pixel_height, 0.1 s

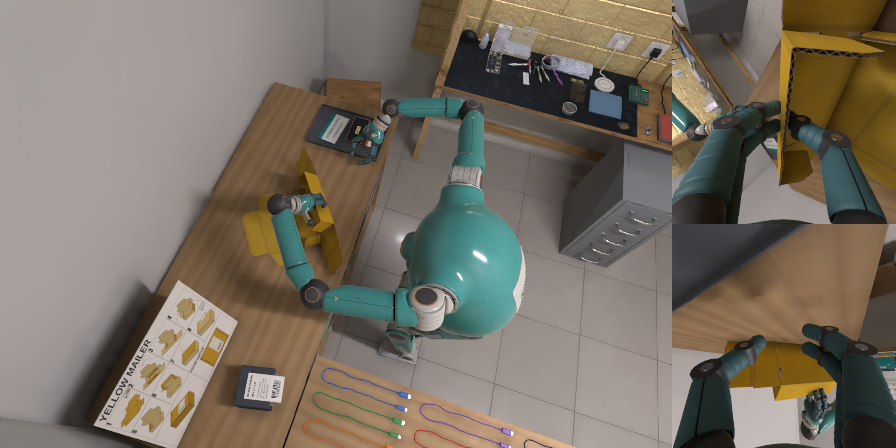R 142 1438 1072, -51 70 -49, 70 1 -72, 40, tips 0 -29 145, 12 28 147, -12 28 147. L -9 1349 794, 53 72 44, -71 67 -23, 0, tips 0 5 145, 12 -9 146, -12 -9 146. Base. Camera 1510, 3 88 47, 100 -4 0

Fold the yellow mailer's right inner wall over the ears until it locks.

R356157072500500500501t500499500i500500500 L319204160499500501500t500470479i500524487m500523487
